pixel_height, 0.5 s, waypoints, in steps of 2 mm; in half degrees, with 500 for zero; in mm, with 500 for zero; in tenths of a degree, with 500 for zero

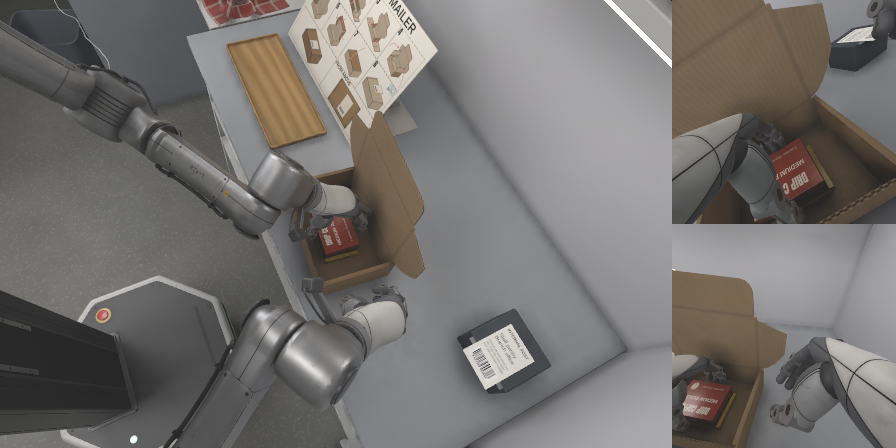R 115 661 170, -9 88 46, 99 2 16, 30, tips 15 28 134, 25 74 135, 7 74 135, -12 75 132. L 79 771 338, 3 100 -9, -95 0 -32, 87, tips 10 1 134, 25 -102 136, 7 -102 135, -11 -103 132. Base. Camera 1622, 9 90 42, 100 -10 0

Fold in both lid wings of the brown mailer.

R364296480500500500499t500500500i500499500m500501500r500500500 L337223445500500500501t500500500i500500500m500500500r500500500
